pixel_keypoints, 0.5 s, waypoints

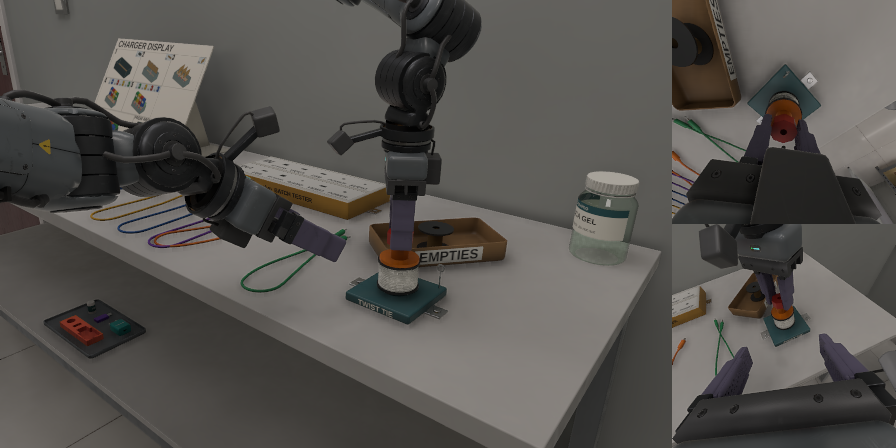R -34 11 655, 68 35 64, 56 31 -76, 94. L 89 15 748, -1 93 37, -5 37 -93, 35. Base. Camera 1337, 2 -93 -37

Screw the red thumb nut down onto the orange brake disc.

L568388500558517525567511475 B500500500
